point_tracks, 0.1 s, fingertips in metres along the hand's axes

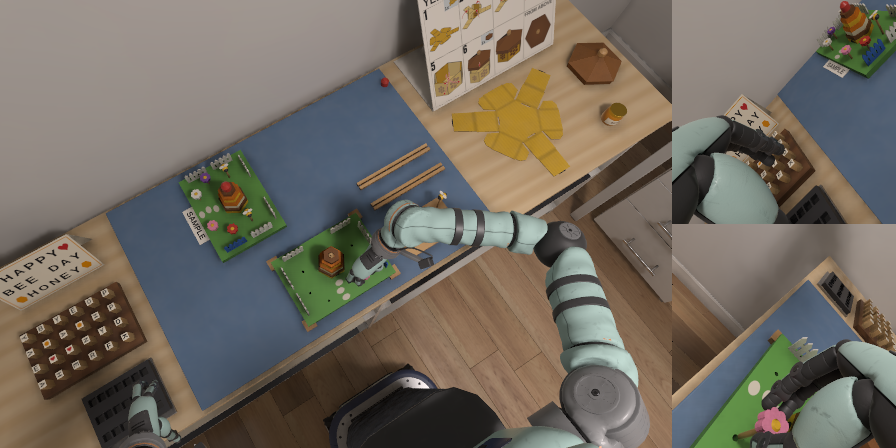R 64 115 1032, 1 33 94, -85 50 -17, 18, tips 13 21 104, 20 50 106, 6 53 105. L -292 317 787, 0 32 95, 53 80 -28, 81, tips 13 10 103, 18 -89 104, 3 -89 105. Base. Camera 1098, 0 -32 -95
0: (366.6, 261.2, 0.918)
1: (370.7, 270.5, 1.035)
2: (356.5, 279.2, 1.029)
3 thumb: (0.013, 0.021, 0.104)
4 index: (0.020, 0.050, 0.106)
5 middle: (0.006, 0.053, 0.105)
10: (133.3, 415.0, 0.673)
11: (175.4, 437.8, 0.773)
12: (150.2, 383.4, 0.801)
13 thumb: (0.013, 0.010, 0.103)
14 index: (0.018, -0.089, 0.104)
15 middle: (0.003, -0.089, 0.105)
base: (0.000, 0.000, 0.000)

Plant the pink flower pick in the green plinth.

0: (367.2, 262.5, 0.915)
1: (367.7, 272.1, 1.031)
2: (359.6, 278.1, 1.027)
3 thumb: (0.013, 0.027, 0.103)
4 index: (0.020, 0.047, 0.105)
5 middle: (0.006, 0.050, 0.104)
10: (133.1, 414.9, 0.673)
11: (175.2, 437.7, 0.773)
12: (150.0, 383.3, 0.801)
